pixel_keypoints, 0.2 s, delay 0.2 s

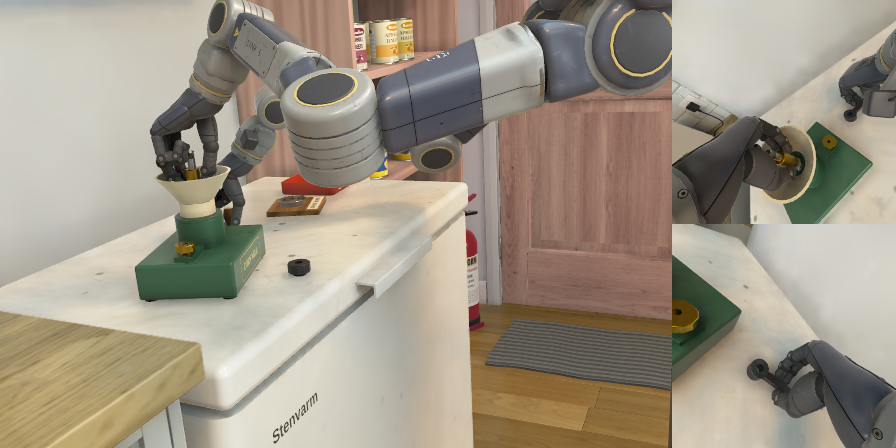R -201 9 1286, 8 96 27, -99 6 10, 16, tips 15 30 124, 24 61 125, 6 60 125, -10 42 56, -22 42 51. L -204 -64 1047, 8 96 28, 92 3 -39, 17, tips 15 -31 125, 24 -64 125, 6 -62 126, -10 -40 67, -22 -39 60. Base. Camera 1208, -8 -96 -27

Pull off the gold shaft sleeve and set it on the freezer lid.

R377401499399499498374501499t500496500i500506500m500507500r500498506l501497507 L347308500369433501349432499t500500499i500507500m500500499r500500500l500500500 B500500500
